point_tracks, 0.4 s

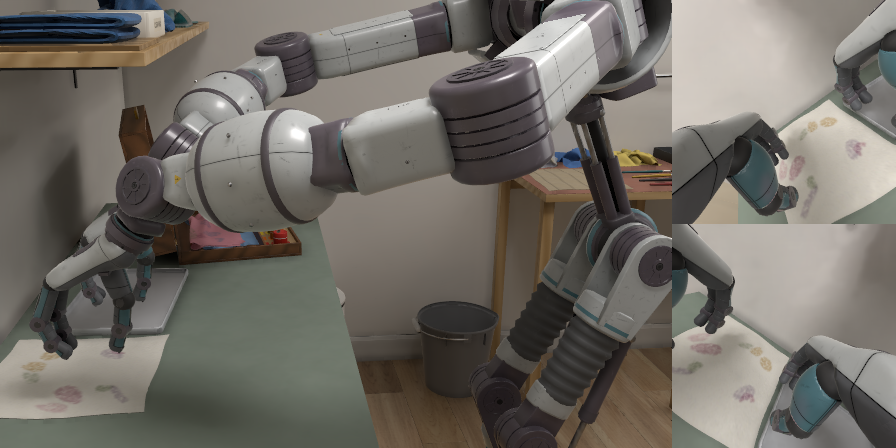R -361 112 1248, 1 96 30, -99 4 -11, 46, tips 21 25 153, 30 91 155, 6 91 155. L -347 165 1068, 1 96 29, 100 -2 3, 47, tips 22 -24 153, 30 -92 155, 6 -91 154. Base. Camera 553, 0 -96 -29
0: (110.2, 221.4, 1.212)
1: (137.3, 289.7, 1.251)
2: (96.6, 291.6, 1.244)
3: (0.021, 0.025, 0.153)
4: (0.030, 0.091, 0.155)
5: (0.006, 0.091, 0.155)
10: (81.5, 259.4, 1.033)
11: (114.3, 338.6, 1.069)
12: (67.1, 339.7, 1.067)
13: (0.022, -0.024, 0.153)
14: (0.030, -0.092, 0.155)
15: (0.006, -0.091, 0.154)
base: (0.000, 0.000, 0.000)

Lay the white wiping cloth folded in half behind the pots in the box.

0: (84.0, 231.9, 1.197)
1: (111.7, 300.9, 1.236)
2: (70.2, 302.5, 1.229)
10: (49.6, 271.8, 1.018)
11: (83.0, 352.4, 1.052)
12: (35.0, 353.0, 1.051)
